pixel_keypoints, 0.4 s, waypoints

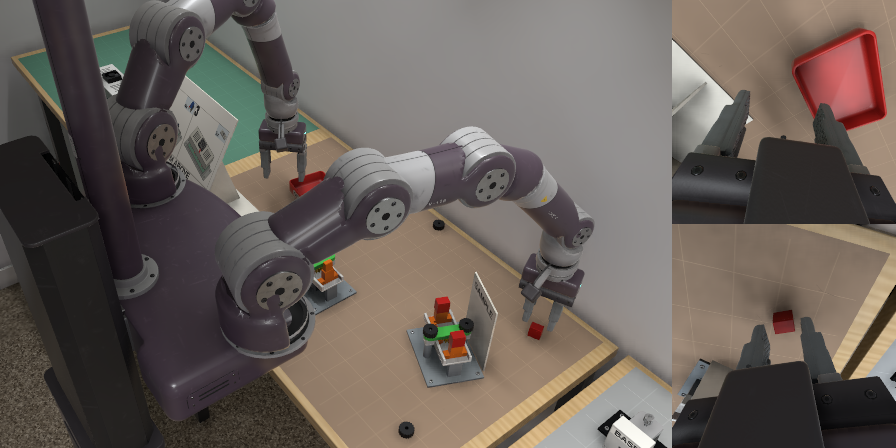R 373 170 1279, -1 76 65, 87 33 -37, 35. L -115 -115 1567, -1 76 64, 99 10 -11, 68. Base. Camera 1001, 1 -76 -65

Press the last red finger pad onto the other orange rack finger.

R713585514684644513713662513 L446354500 B500500500
